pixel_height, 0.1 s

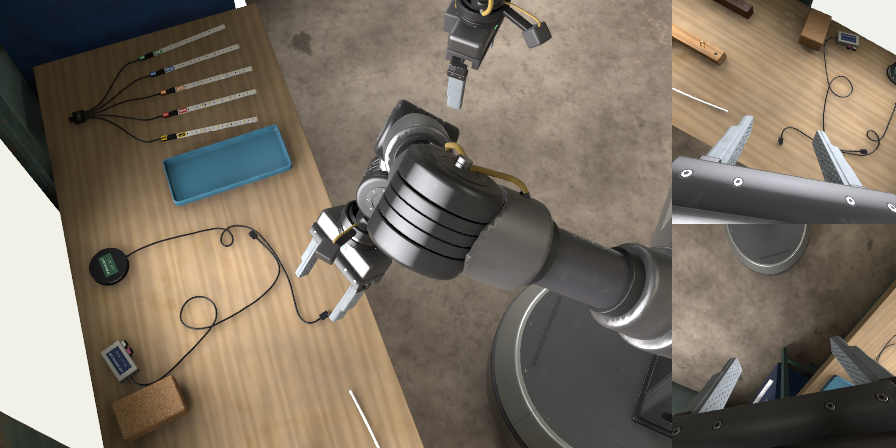R 150 885 695, 0 100 0, -45 0 -89, 110. L -73 1012 408, -47 82 -34, -59 0 81, 74. Camera 1145, -5 89 45, 100 5 0

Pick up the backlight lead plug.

R470069261 L322297083500500500462
